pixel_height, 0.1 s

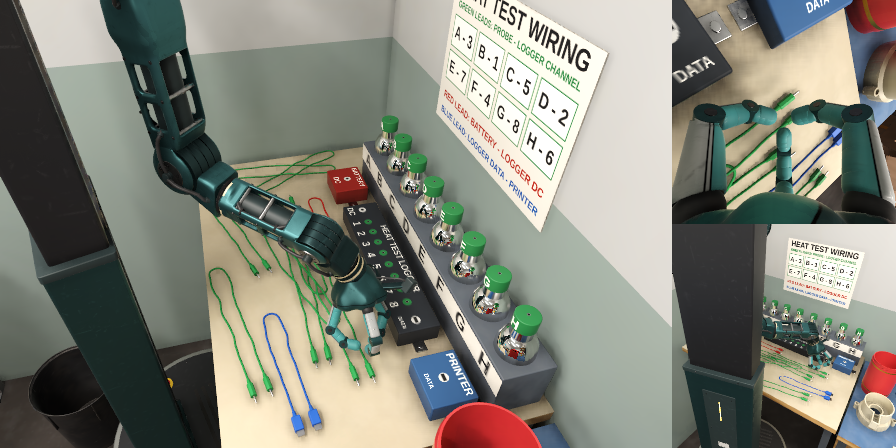R 64 757 527, 16 87 -46, -68 -24 -69, 19, tips 0 -18 136, 16 9 136, -16 9 136. Base. Camera 797, 1 65 76, 100 -1 0

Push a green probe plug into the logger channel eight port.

R367349040502500496501t500499500i501500500m500500500 B500500500
